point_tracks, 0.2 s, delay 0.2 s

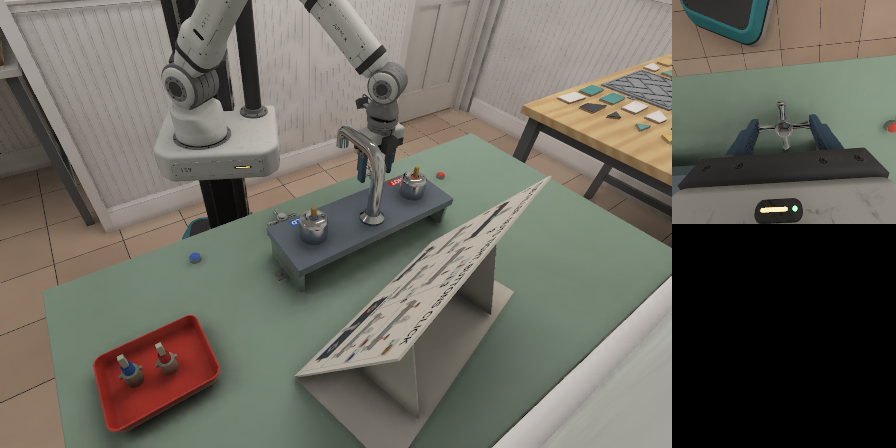R 96 -129 931, -5 73 68, 83 -35 44, 72. Camera 1414, 5 -73 -68
0: (380.1, 127.4, 0.850)
1: (358.9, 176.5, 0.911)
2: (387.7, 165.9, 0.952)

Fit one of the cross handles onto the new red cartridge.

0: (397.3, 96.9, 0.771)
1: (373.3, 152.7, 0.834)
2: (402.9, 142.7, 0.872)
